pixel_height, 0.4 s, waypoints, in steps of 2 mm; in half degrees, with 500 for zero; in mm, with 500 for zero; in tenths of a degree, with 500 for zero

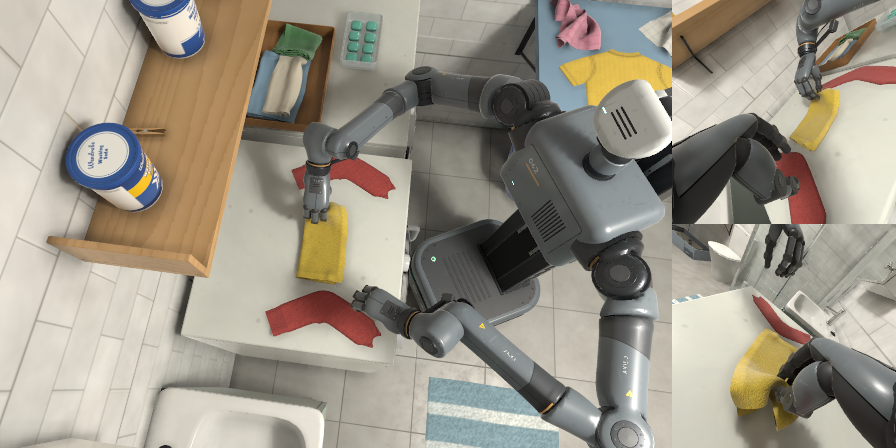R -42 1179 454, -2 100 -8, -15 -8 -99, 3, tips 18 42 121, 25 61 125, 6 61 125, -13 55 121. L 90 1105 187, -19 98 11, 82 22 -53, 34, tips 17 -22 123, 26 -73 125, 6 -72 124, -15 -72 121. Base. Camera 2095, 0 94 33, 100 0 0

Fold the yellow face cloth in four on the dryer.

R318218471512501498497t502522490i498482493m500490496r500500500 L373303495500500500499t500500500i500500500m500500500r500500500
